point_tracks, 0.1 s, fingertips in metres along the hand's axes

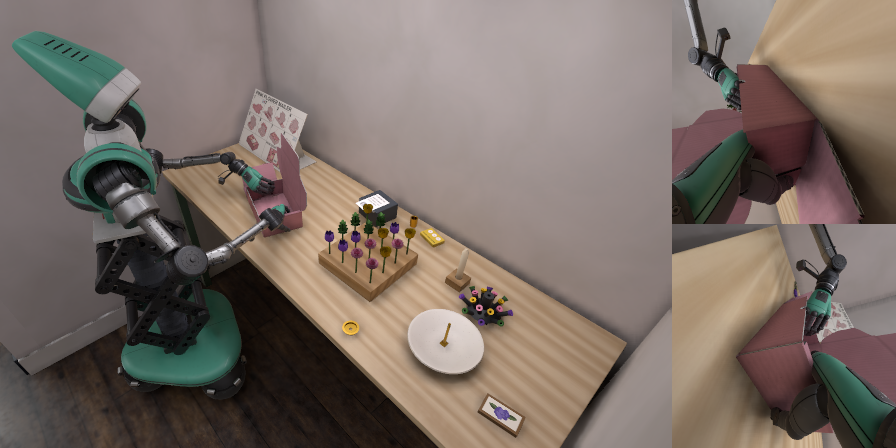R -200 7 1567, 42 42 81, -46 -67 59, 12, tips 14 25 124, 23 50 126, 3 53 126, -12 56 120, -28 70 110. L -291 -143 1734, 69 30 66, -38 -62 68, 0, tips 12 -37 124, 23 -49 124, 3 -49 124, -12 -50 121, -27 -49 109. Base. Camera 1026, -1 -77 -64
0: (267.3, 211.2, 1.470)
1: (285.8, 227.4, 1.557)
2: (282.6, 222.0, 1.576)
3 thumb: (0.014, 0.025, 0.124)
4 index: (0.023, 0.050, 0.126)
5 middle: (0.003, 0.053, 0.126)
6 ring: (-0.012, 0.056, 0.120)
7 little: (-0.028, 0.070, 0.110)
10: (245.4, 180.0, 1.655)
11: (267.8, 189.0, 1.741)
12: (269.0, 191.6, 1.727)
13 thumb: (0.012, -0.037, 0.124)
14 index: (0.023, -0.049, 0.124)
15 middle: (0.003, -0.049, 0.124)
16 ring: (-0.012, -0.050, 0.121)
17 little: (-0.027, -0.049, 0.109)
base: (0.000, 0.000, 0.000)

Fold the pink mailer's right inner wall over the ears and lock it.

0: (267.6, 215.1, 1.481)
1: (287.7, 232.7, 1.560)
2: (282.2, 223.8, 1.593)
3 thumb: (0.015, 0.018, 0.124)
4 index: (0.022, 0.069, 0.123)
5 middle: (0.004, 0.066, 0.125)
6 ring: (-0.012, 0.066, 0.121)
7 little: (-0.027, 0.076, 0.110)
10: (246.2, 181.8, 1.663)
11: (268.4, 190.7, 1.749)
12: (269.7, 193.3, 1.735)
13 thumb: (0.019, -0.065, 0.111)
14 index: (0.020, -0.038, 0.119)
15 middle: (0.005, -0.042, 0.121)
16 ring: (-0.012, -0.046, 0.120)
17 little: (-0.027, -0.048, 0.108)
base: (0.000, 0.000, -0.001)
